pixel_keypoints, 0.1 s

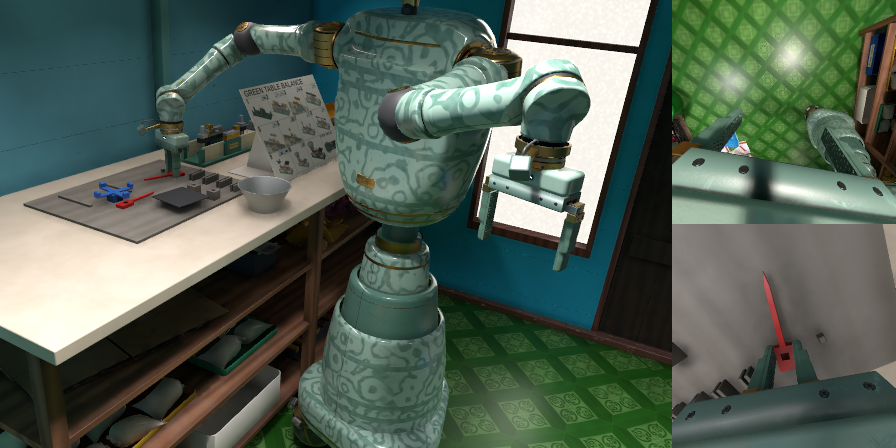R -484 -156 1756, -7 92 39, -70 -32 64, 24. L 260 30 829, -7 92 39, -67 -33 66, 110. Base. Camera 603, 7 -92 -39

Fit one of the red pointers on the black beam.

R336360500339421504336418495 L700408500 B500500500
